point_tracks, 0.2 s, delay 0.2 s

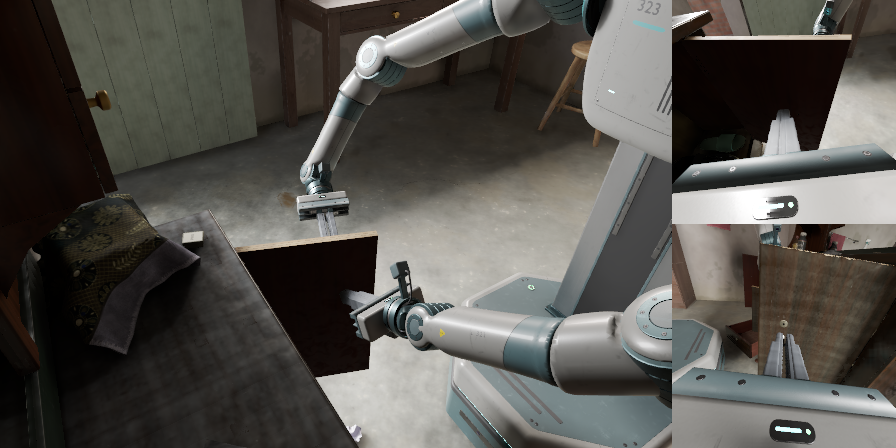R -8 62 1127, 18 77 -61, -98 12 -14, 6. L 23 148 955, -50 -4 86, 81 -37 45, 0. Camera 1268, 0 -78 -62
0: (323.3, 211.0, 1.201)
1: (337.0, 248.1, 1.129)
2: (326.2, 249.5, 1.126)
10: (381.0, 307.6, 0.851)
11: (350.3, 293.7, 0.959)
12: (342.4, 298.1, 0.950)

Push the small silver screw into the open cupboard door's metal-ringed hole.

0: (323.4, 213.2, 1.204)
1: (335.9, 250.2, 1.131)
2: (327.7, 251.3, 1.129)
10: (380.7, 308.4, 0.854)
11: (350.3, 294.1, 0.963)
12: (342.3, 298.4, 0.954)
